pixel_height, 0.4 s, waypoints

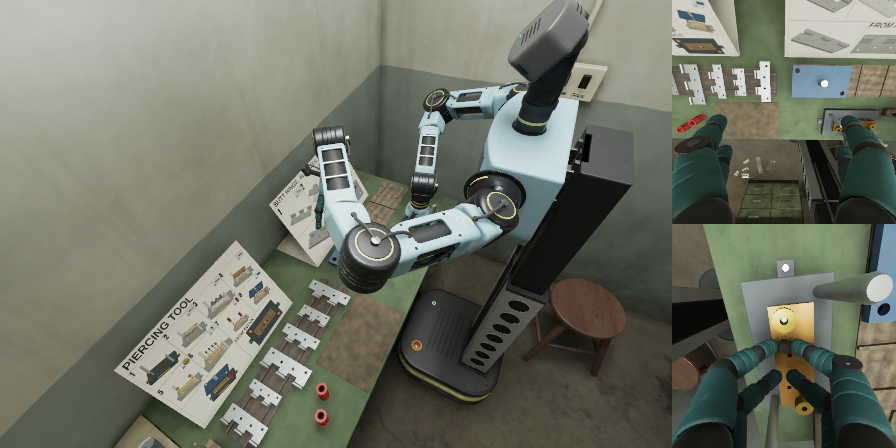R 216 918 754, 0 100 0, -82 0 58, 11, tips 19 -13 131, 19 14 131, -19 10 130, -19 -10 130. L -47 640 607, 0 100 0, 49 0 87, 112, tips 19 66 131, 19 -66 131, -19 -66 131, -19 66 131. Base. Camera 1002, -6 75 66, 100 8 0

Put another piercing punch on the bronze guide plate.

R414229084500500500507t500496500i500503500m500506500r500494500 L336209362 B500500500
